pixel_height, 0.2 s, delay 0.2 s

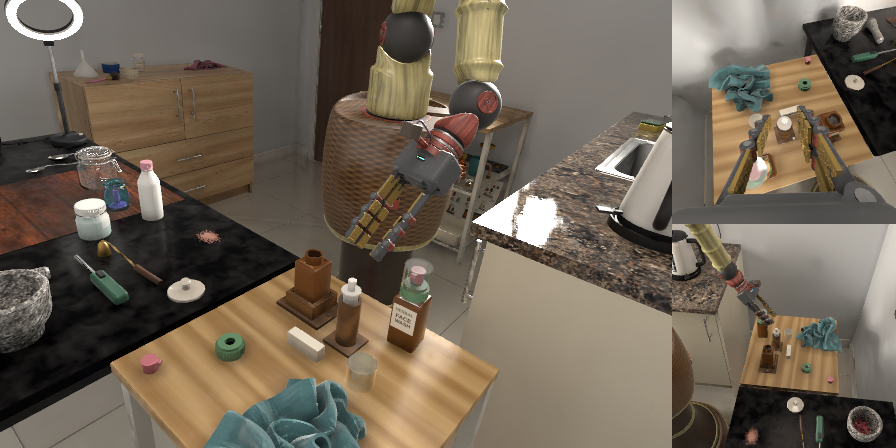R 84 352 626, -56 74 -39, -58 -1 82, 42. Base. Camera 553, 3 46 89, 100 -8 0

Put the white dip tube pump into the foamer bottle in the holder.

R357267155500500500484 B500500500
